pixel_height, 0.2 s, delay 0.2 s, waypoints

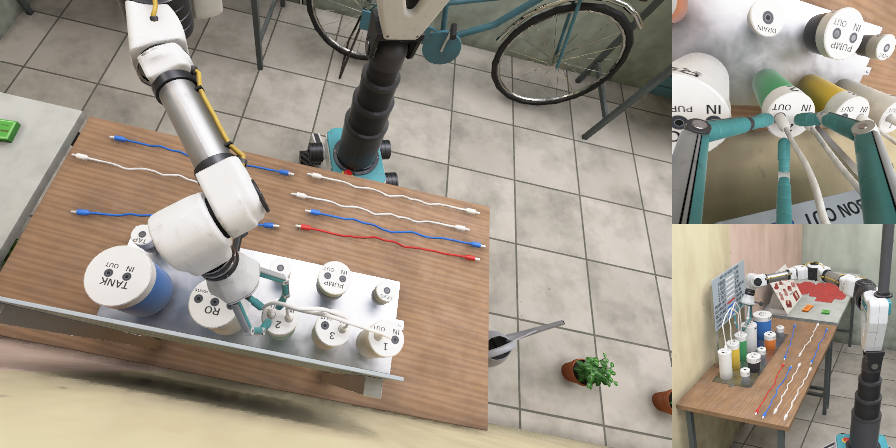R -40 709 105, 31 93 -19, 80 -36 -48, 28, tips 0 -21 199, 17 10 199, -17 10 199. Base. Camera 909, 12 92 38, 99 -13 0

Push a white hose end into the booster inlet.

R268310202500500500501t500499500i501500500m499500500 B500500500
